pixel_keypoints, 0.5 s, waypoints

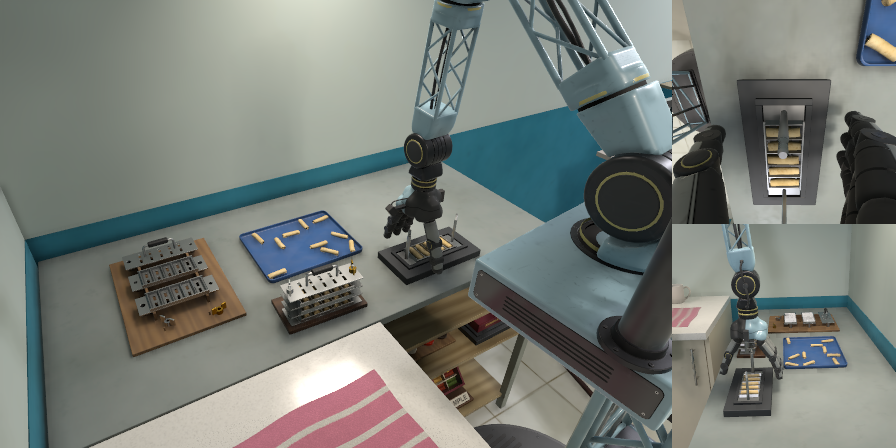R 209 57 1200, 0 83 55, -45 -50 74, 152, tips 0 -92 176, 30 89 180, 0 90 178, -30 90 178. Base. Camera 1590, 1 -83 -56

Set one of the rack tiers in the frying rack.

R584438467596523476563481462t500517500i500483499m500481500r500481500 B500500500
